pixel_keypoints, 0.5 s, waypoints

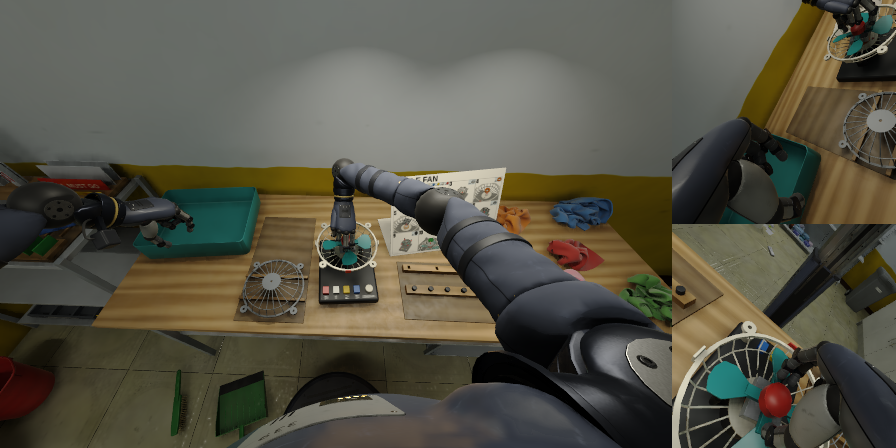R 36 48 742, -3 63 78, 3 78 -63, 52, tips 15 13 124, 24 80 125, 6 80 125, -10 40 66, -21 39 59. L -392 29 556, -7 60 80, -58 63 -52, 26, tips 15 -19 124, 15 -76 125, 6 -44 74, -10 -40 66, -21 -39 60. Camera 751, 0 -64 -77

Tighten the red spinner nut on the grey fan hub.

R513484502507506505514536499t500500500i500500500r500500499l500500500 L314467499333526496352505503t500500500i500500500m500500500r500500500l500500500
